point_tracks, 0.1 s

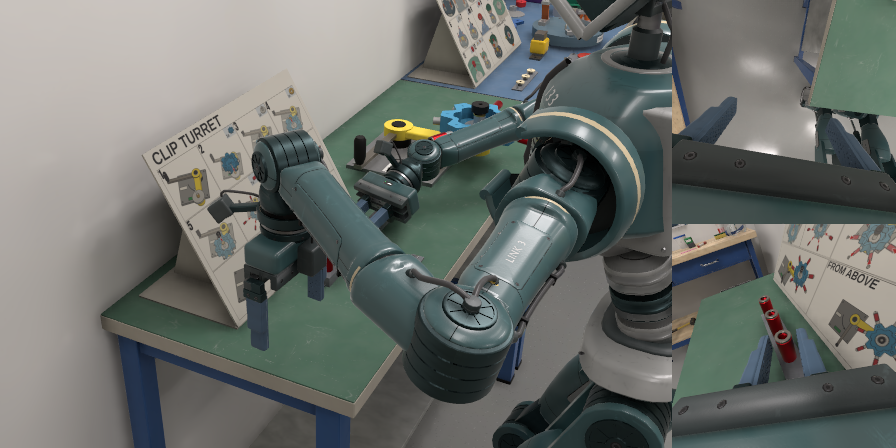R 30 11 1489, -64 62 -45, -74 -34 58, 31. L -58 110 1047, -1 86 50, 53 -42 74, 110. Base. Camera 798, 1 -87 -50
0: (394.0, 187.7, 1.543)
1: (363.3, 234.2, 1.474)
2: (341.3, 224.1, 1.504)
10: (286.6, 228.4, 0.986)
11: (316.9, 287.3, 1.095)
12: (256.4, 340.1, 0.999)
base: (0.000, 0.000, 0.000)

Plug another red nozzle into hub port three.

0: (394.0, 187.7, 1.543)
1: (356.5, 231.1, 1.484)
2: (347.9, 227.1, 1.495)
10: (286.6, 228.4, 0.986)
11: (316.8, 287.2, 1.095)
12: (256.4, 340.0, 0.999)
